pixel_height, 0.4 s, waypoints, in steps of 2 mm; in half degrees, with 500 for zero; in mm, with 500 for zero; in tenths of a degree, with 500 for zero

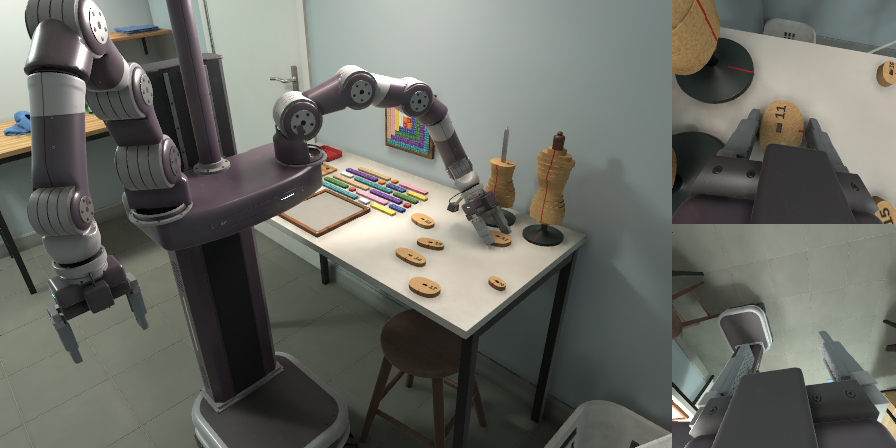R -390 509 584, 0 100 0, -74 0 -67, 94. L 414 735 1190, 42 74 -53, -78 1 -62, 67. Base. Camera 1514, -3 49 87, 100 6 0

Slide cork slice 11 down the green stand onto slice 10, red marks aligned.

R108335503500500500500 L496234389500500500481 B500500500
